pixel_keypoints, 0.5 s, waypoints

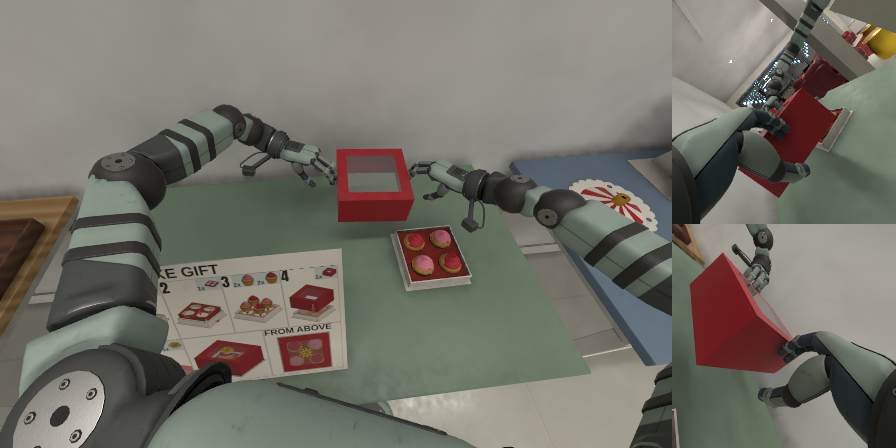R 201 -91 640, -37 18 91, -62 -78 -10, 50, tips 12 8 104, 20 71 105, 5 71 105, -8 34 55. L -35 -104 648, 51 62 59, -80 9 60, 50, tips 13 -8 105, 20 -71 106, 5 -70 105, -8 -34 56. Base. Head 14 55. Camera 657, 0 -57 -82

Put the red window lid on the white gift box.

R619414497589461498570423496t500500500i504512499m500500500r500500500 L457376498474440502499431496t500500500i500500500m499491500r500500500 B503490480 E500499
